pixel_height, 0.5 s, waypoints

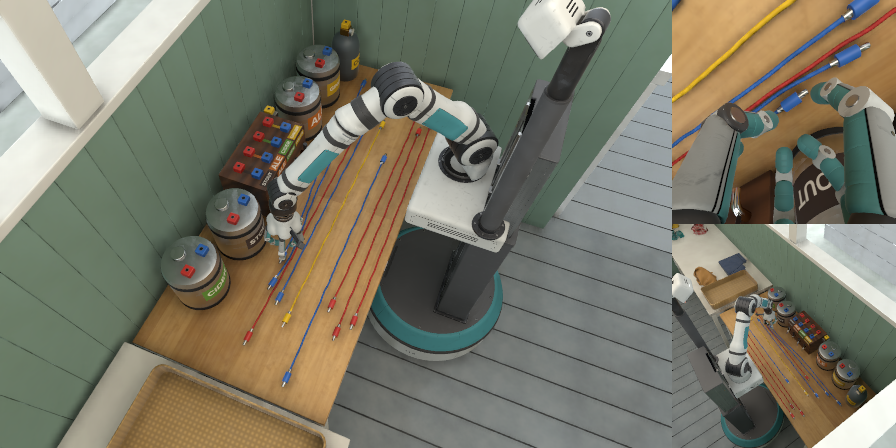R -161 1300 719, -6 100 -2, -93 -5 37, 29, tips 0 -22 147, 51 -17 150, 13 18 147, -13 18 147, -51 -17 150. Base. Camera 1395, 0 86 51, 100 0 0

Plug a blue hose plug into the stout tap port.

R280251024494498503499t500500500i562480479m500500500r500500500l438480479 B500500500
